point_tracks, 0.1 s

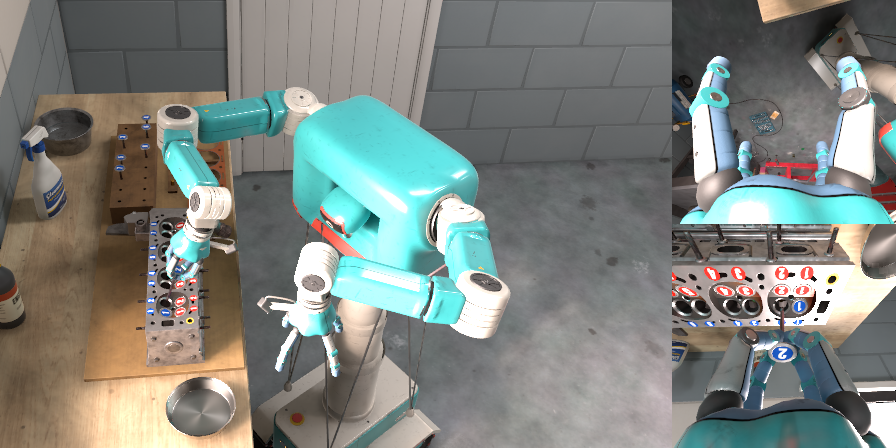R -349 111 1640, -43 72 54, -51 30 -81, 1, tips 0 -7 121, 4 0 121, 0 7 120, -10 0 121. L -48 232 1412, -7 73 68, -66 -55 51, 126, tips 0 73 123, 73 0 123, 0 -73 123, -73 0 123. Base. Camera 1441, 8 -73 -68
0: (194.5, 234.3, 1.576)
1: (179.9, 271.5, 1.649)
2: (173.3, 274.9, 1.632)
3: (0.000, -0.007, 0.121)
4: (0.004, 0.000, 0.121)
5: (0.000, 0.007, 0.120)
6: (-0.010, 0.000, 0.121)
10: (312.9, 303.5, 1.330)
11: (285.3, 321.5, 1.449)
12: (334.9, 370.0, 1.374)
13: (0.000, 0.073, 0.123)
14: (0.073, 0.000, 0.123)
15: (0.000, -0.073, 0.123)
16: (-0.073, 0.000, 0.123)
base: (0.000, 0.000, 0.000)

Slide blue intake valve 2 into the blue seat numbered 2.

0: (192.0, 245.0, 1.589)
1: (177.0, 280.5, 1.664)
2: (170.8, 283.8, 1.648)
3: (0.000, 0.005, 0.113)
4: (-0.015, -0.002, 0.107)
5: (0.000, -0.008, 0.110)
6: (0.011, -0.002, 0.107)
10: (313.0, 303.8, 1.330)
11: (285.4, 321.7, 1.449)
12: (335.0, 370.3, 1.374)
